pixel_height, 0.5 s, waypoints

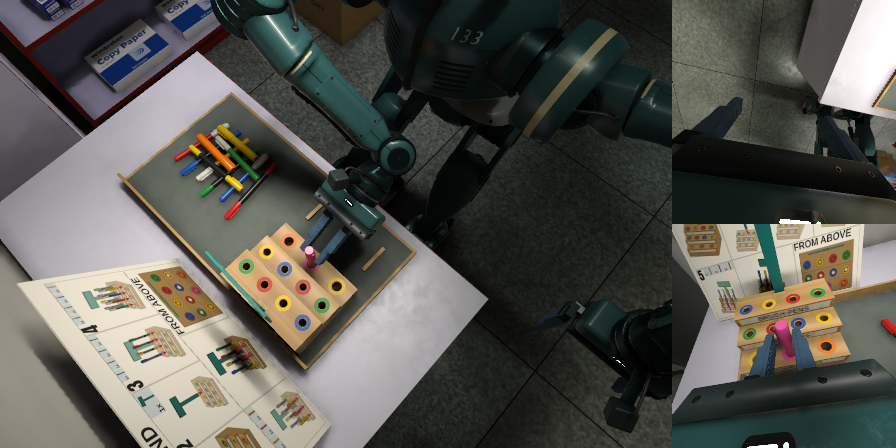R -50 715 216, -62 47 -63, -72 -1 70, 24. L 329 636 44, 0 100 0, -72 0 69, 110. Base. Camera 824, -2 94 35, 100 2 0

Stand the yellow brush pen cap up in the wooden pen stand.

R317244115500501500500 L583352188 B500500500
